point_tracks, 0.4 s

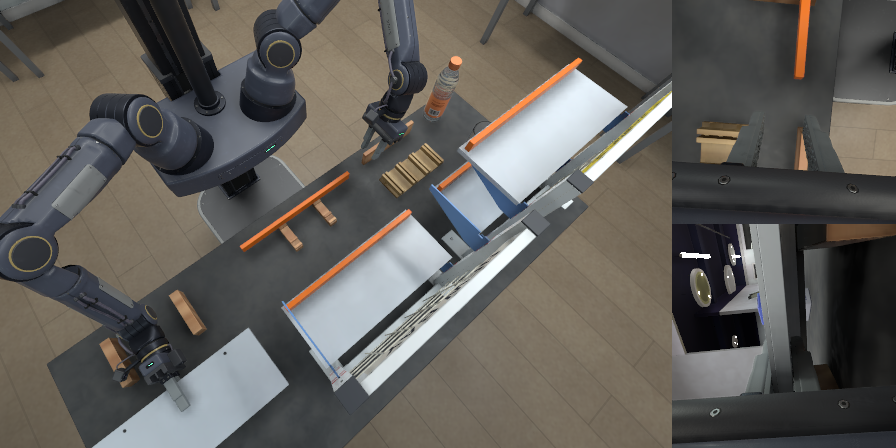R -339 403 737, 62 75 -22, -7 33 94, 12. L 97 -209 922, -30 55 78, -63 -73 27, 36. Base. Camera 912, 4 -37 -93
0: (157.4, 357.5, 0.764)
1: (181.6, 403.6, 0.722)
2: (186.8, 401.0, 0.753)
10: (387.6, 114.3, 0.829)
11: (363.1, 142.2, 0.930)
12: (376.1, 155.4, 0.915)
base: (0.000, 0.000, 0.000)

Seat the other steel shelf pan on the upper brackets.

0: (141.7, 344.4, 0.730)
1: (167.5, 391.4, 0.694)
2: (171.4, 390.0, 0.713)
10: (391.9, 106.4, 0.853)
11: (367.4, 134.2, 0.954)
12: (380.1, 147.0, 0.940)
